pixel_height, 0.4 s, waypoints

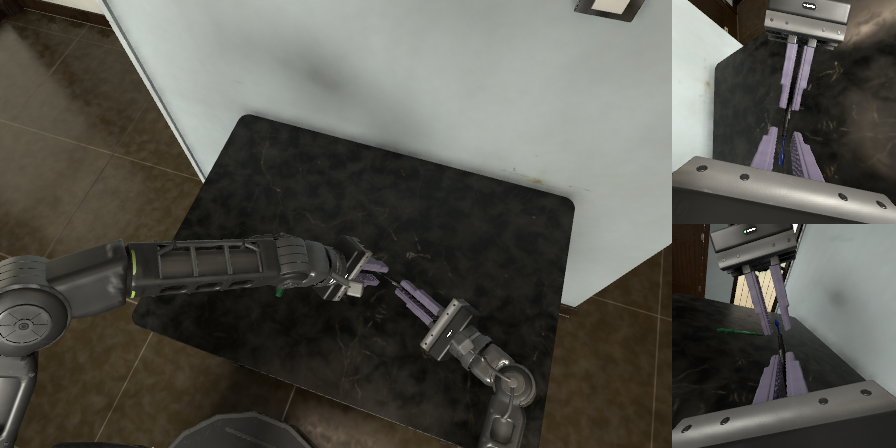R 99 899 290, -64 24 73, 55 -53 64, 9. L 41 870 316, 57 80 21, -57 56 -61, 22. Camera 1010, -4 90 44, 100 4 0

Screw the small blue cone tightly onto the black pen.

R404289111500500500491 L363267157489500495503
